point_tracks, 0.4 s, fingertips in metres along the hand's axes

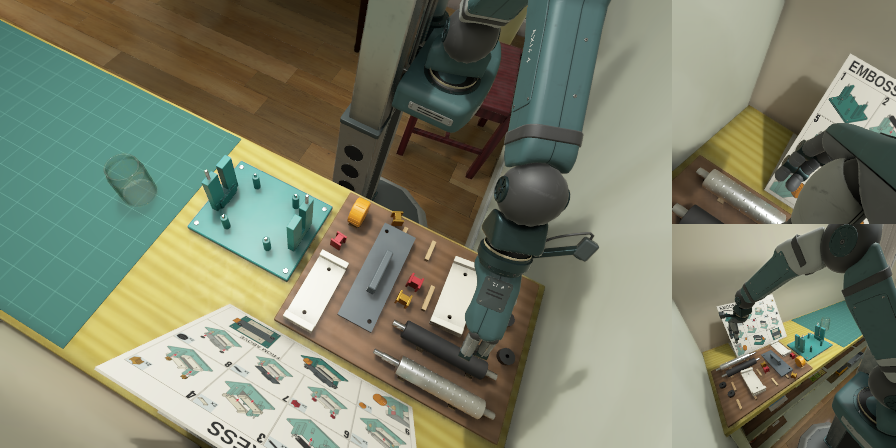R 224 161 575, 16 48 86, -48 80 -36, 46, tips 15 16 124, 21 77 125, 4 77 125. Base. Camera 790, 9 -45 -89
0: (497.3, 304.7, 0.472)
1: (488.1, 309.0, 0.587)
2: (473.7, 347.8, 0.563)
3 thumb: (0.015, 0.016, 0.124)
4 index: (0.021, 0.077, 0.125)
5 middle: (0.004, 0.077, 0.125)
base: (0.000, 0.000, 0.000)

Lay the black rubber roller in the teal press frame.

0: (487.1, 315.1, 0.515)
1: (479.0, 320.3, 0.628)
2: (468.3, 349.9, 0.608)
3 thumb: (0.015, 0.028, 0.123)
4 index: (0.021, 0.070, 0.124)
5 middle: (0.004, 0.073, 0.125)
